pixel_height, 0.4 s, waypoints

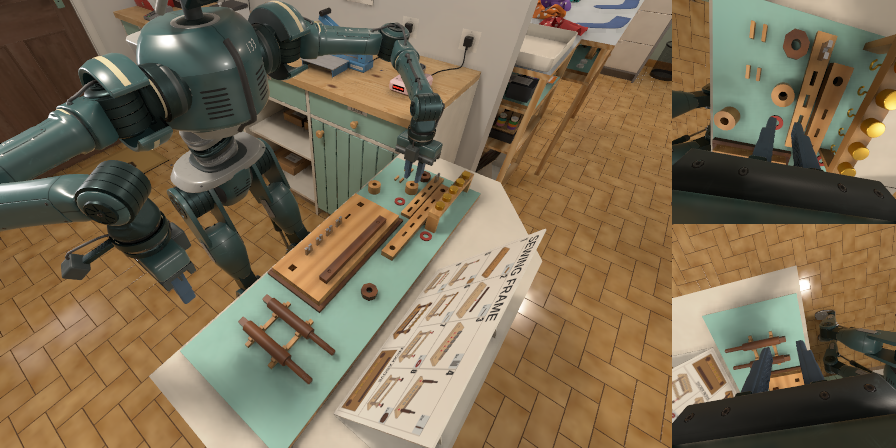R -265 470 292, 0 100 0, -78 0 63, 34. L 209 610 744, 0 100 0, 78 0 -63, 22. Base. Camera 712, -1 74 68, 100 2 0

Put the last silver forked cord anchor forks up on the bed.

R178287242 L439166087500500500500 B500500500
